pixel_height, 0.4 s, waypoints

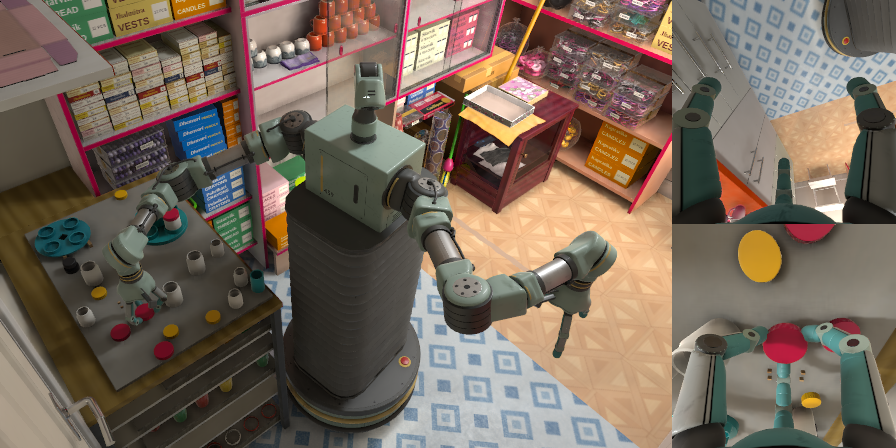R -494 1219 882, 0 100 0, -97 0 -23, 43, tips 0 -28 145, 26 15 145, -26 14 145. L 534 1027 727, 0 100 0, -76 0 66, 142, tips 0 82 147, 71 -41 147, -71 -41 147. Base. Camera 1270, 2 70 71, 100 -3 0

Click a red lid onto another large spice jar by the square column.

R153278127500500500485t500529486i463479477m536480477 L553321244500500500500 B500500500
